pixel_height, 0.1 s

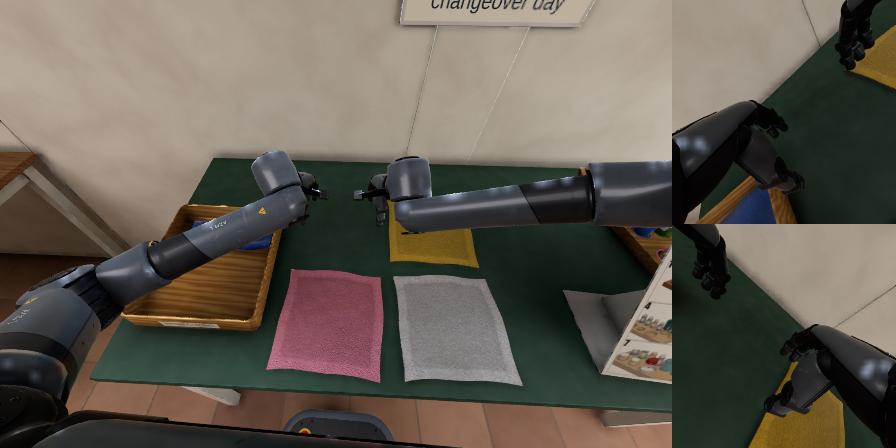R 108 505 475, 0 100 2, -5 -2 100, 70, tips 17 4 124, 28 91 125, 6 91 125, -17 91 121. L -77 509 485, 0 100 1, -17 1 -99, 72, tips 17 -3 124, 28 -91 125, 6 -91 125, -17 -91 121. Base. Head 4 50. Camera 629, 0 77 64, 100 0 0

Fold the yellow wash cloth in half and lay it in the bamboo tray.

R391208119500501500501t500499500i500500500m500500500r500501500 L321207114500501499498t500499500i500500500m500500500r500501500 B500500500 E500500
